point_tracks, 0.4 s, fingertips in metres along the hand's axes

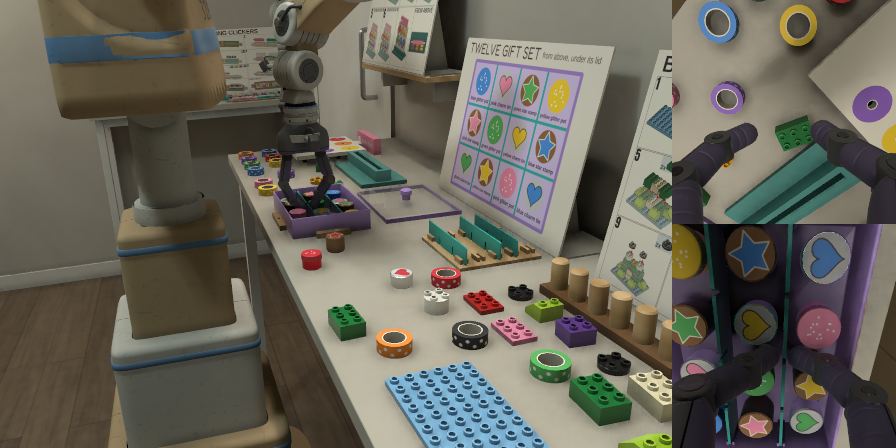R -52 -39 1117, 5 94 33, -96 13 -23, 5, tips 0 -12 146, 0 10 146. L -95 -246 1450, 5 94 33, 44 -32 84, 38, tips 0 27 146, 0 -27 147. Base. Camera 363, -5 -94 -33
0: (301.6, 136.3, 1.077)
1: (313.1, 200.8, 1.120)
2: (299.4, 202.5, 1.114)
3 thumb: (0.000, -0.012, 0.146)
4 index: (0.000, 0.010, 0.146)
10: (291.0, 66.5, 1.411)
11: (300.8, 116.6, 1.475)
12: (288.6, 120.9, 1.426)
13 thumb: (0.000, 0.027, 0.146)
14 index: (0.000, -0.027, 0.147)
base: (0.000, 0.000, 0.000)

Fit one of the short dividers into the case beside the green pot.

0: (300.8, 126.3, 1.072)
1: (312.9, 191.4, 1.115)
2: (297.9, 193.3, 1.108)
4 index: (0.000, 0.011, 0.146)
